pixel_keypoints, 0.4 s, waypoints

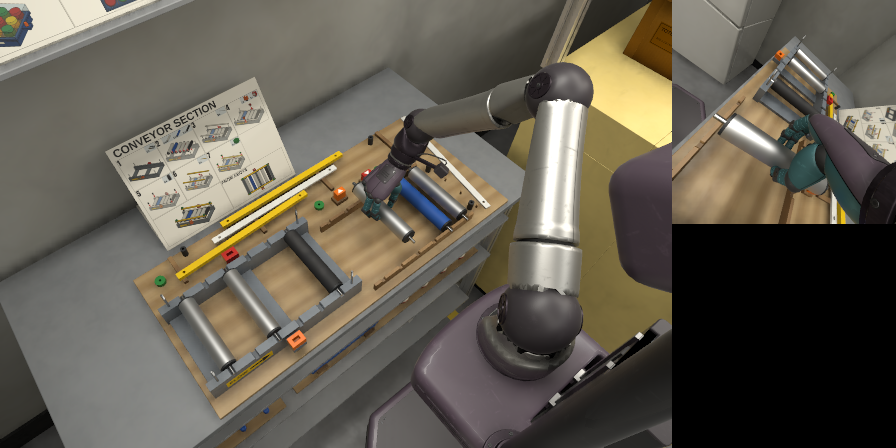R 117 -37 1230, 3 54 84, -79 54 -31, 33, tips 15 23 124, 23 71 125, 6 71 125, -10 43 56, -22 42 51. Base. Camera 1130, -1 -56 -83

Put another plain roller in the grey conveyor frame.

R511448440516489442503501444t503528491i499486496m500487495r500500500l500500500 B500500500
